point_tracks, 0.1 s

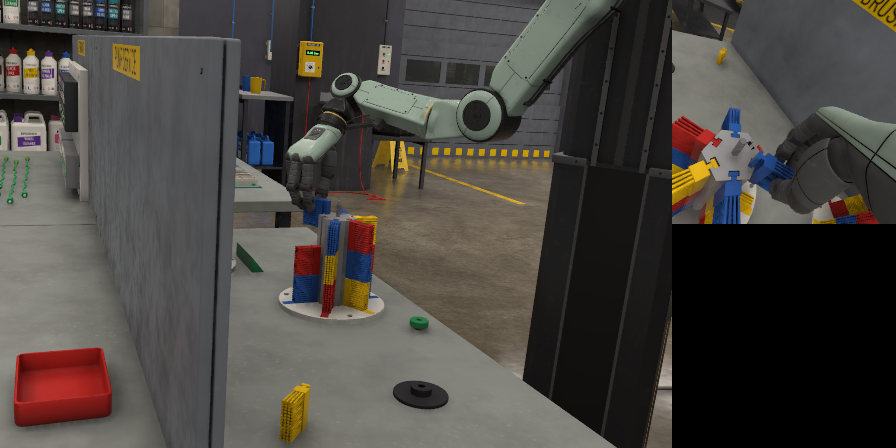R -51 -47 1500, -7 98 20, -65 11 -76, 14, tips 19 39 148, 31 71 150, 8 73 149, -13 52 68. Base. Camera 510, 7 -97 -23
0: (314.7, 144.2, 1.476)
1: (316.3, 200.3, 1.512)
2: (305.6, 201.6, 1.487)
3: (0.019, 0.039, 0.148)
4: (0.031, 0.071, 0.150)
5: (0.008, 0.073, 0.149)
6: (-0.013, 0.052, 0.068)
base: (0.000, 0.000, 0.000)

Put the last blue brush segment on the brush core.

0: (313.8, 162.9, 1.484)
1: (313.2, 218.6, 1.516)
2: (306.8, 219.5, 1.501)
3: (0.021, 0.056, 0.142)
4: (0.029, 0.060, 0.146)
5: (0.007, 0.065, 0.146)
